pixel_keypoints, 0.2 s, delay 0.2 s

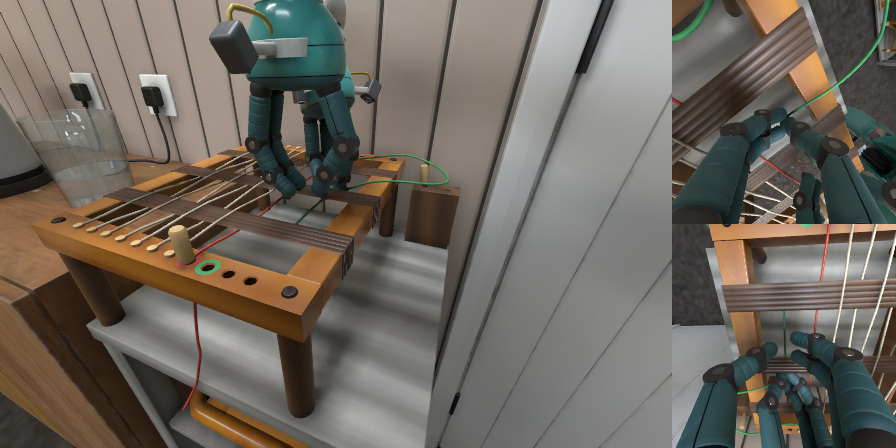R -31 -45 295, 4 87 50, -93 -15 33, 13, tips 0 -16 145, 12 15 147, -12 15 147. L 0 -51 371, 11 97 21, 48 14 -87, 0, tips 0 5 147, 12 -5 148, -12 -5 147. Base. Head 12 30. Camera 280, 0 -87 -50

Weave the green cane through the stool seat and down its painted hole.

R456257489478458504454452497t500500500i500500500m500500500 L489293500t500494497i500506498m500504498
